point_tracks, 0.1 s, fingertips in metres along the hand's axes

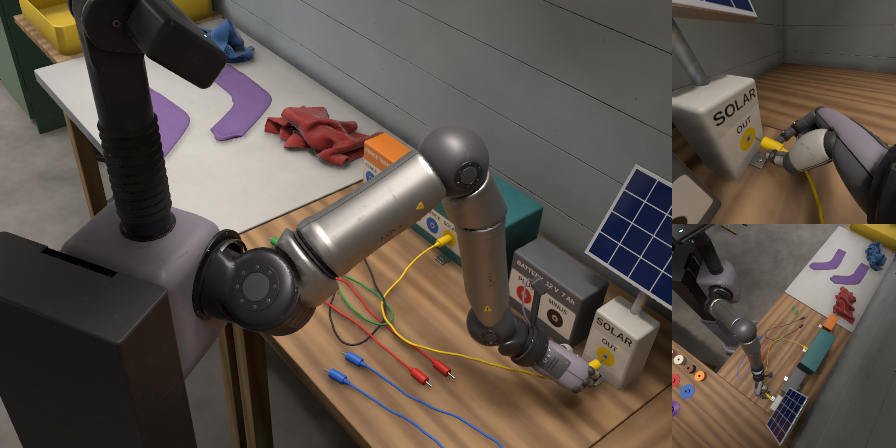R 397 230 1182, 60 25 76, 58 51 -63, 6, tips 15 25 104, 13 49 105, 6 38 52, -9 36 47. Base. Camera 974, 0 -78 -63
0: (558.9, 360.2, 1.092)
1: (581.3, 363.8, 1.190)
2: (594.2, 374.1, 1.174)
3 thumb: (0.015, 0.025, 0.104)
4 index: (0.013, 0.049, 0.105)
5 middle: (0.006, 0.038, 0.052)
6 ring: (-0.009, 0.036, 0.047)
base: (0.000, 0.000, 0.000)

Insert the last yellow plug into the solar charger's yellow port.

0: (567.3, 357.9, 1.093)
1: (586.6, 362.3, 1.193)
2: (597.1, 370.0, 1.181)
3 thumb: (0.016, 0.037, 0.101)
4 index: (0.015, 0.038, 0.102)
5 middle: (0.006, 0.038, 0.053)
